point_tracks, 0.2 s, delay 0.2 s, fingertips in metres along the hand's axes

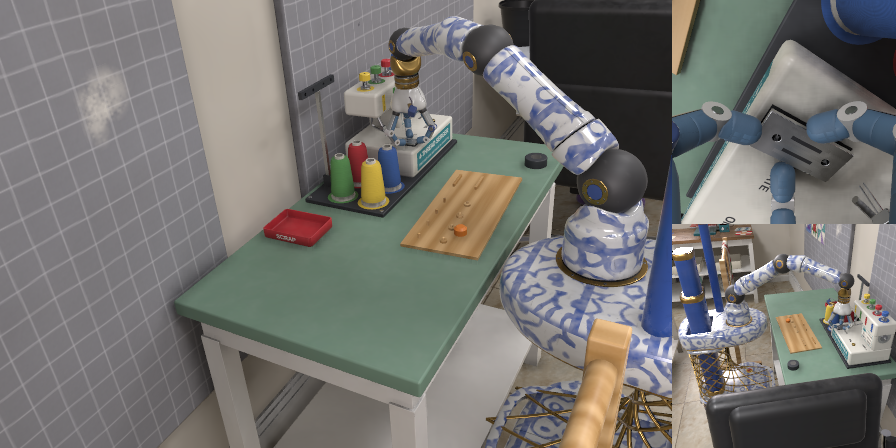R 191 -210 1618, 12 86 49, -87 -15 47, 34, tips 0 -25 132, 23 12 132, -22 12 132. Base. Camera 1470, -10 -86 -50
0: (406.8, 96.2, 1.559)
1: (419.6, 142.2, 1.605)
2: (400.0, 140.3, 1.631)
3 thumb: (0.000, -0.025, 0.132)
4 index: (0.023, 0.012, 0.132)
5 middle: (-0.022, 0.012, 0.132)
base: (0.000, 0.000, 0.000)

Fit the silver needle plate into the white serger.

0: (407.0, 97.6, 1.561)
1: (420.2, 143.6, 1.607)
2: (399.7, 141.6, 1.634)
3 thumb: (0.000, -0.026, 0.132)
4 index: (0.024, 0.013, 0.132)
5 middle: (-0.024, 0.013, 0.132)
